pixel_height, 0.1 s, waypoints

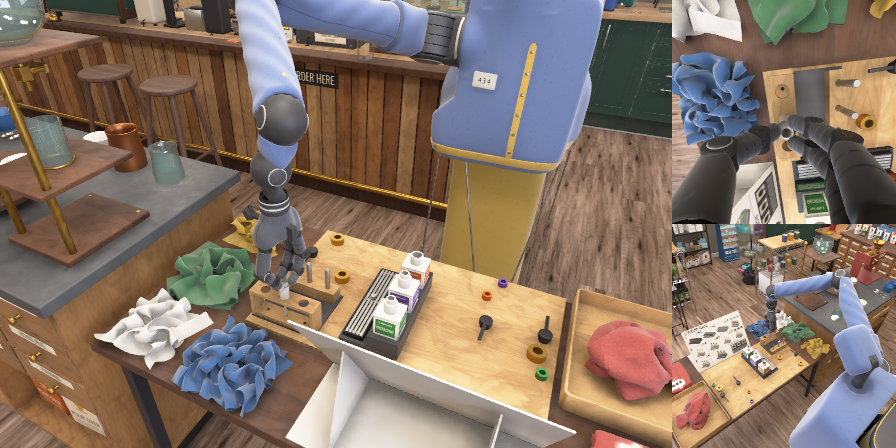R -125 659 771, 0 100 0, 61 0 79, 7, tips 0 -16 177, 15 13 178, -15 16 178. Base. Camera 803, -1 56 83, 100 1 0

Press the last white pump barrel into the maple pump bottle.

R279265178500500500493t500506498i500496498m500494498 B500500500
